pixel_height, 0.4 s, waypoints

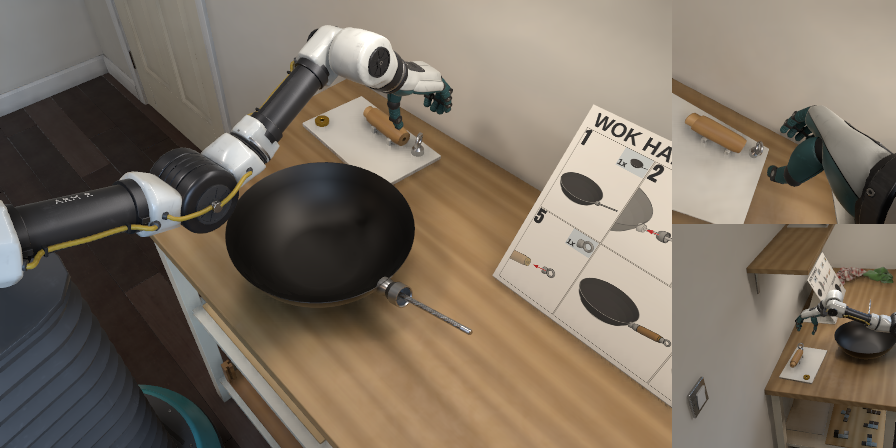R 124 605 824, 12 98 13, 80 -18 57, 57, tips 15 10 124, 21 83 126, 4 83 126, -12 83 122, -28 86 109. Base. Camera 732, -2 74 68, 100 3 0

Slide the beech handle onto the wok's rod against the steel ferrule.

R412110128500500500499t500500500i500500500m500501500r500500500l500499500 B541579500
